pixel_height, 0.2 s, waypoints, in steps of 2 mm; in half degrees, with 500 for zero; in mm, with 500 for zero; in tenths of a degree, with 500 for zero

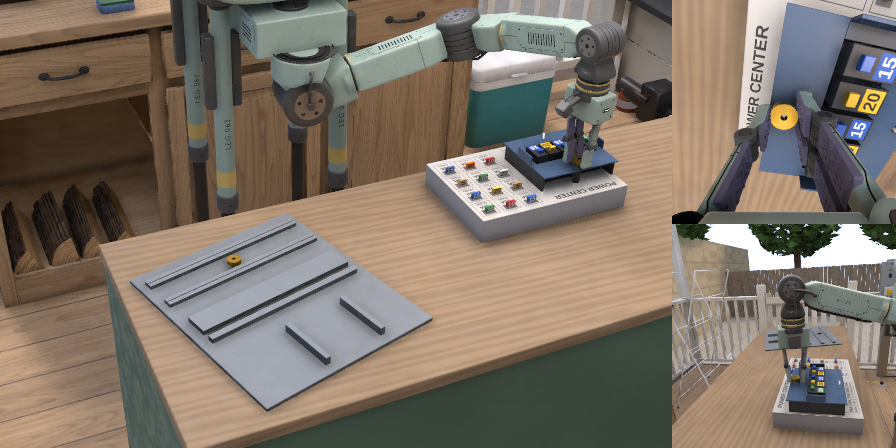R 506 1029 1761, 0 100 0, -57 0 82, 23. Base. Camera 2005, 1 56 83, 100 -2 0

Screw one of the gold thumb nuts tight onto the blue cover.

R579155488500560500477 B500500500
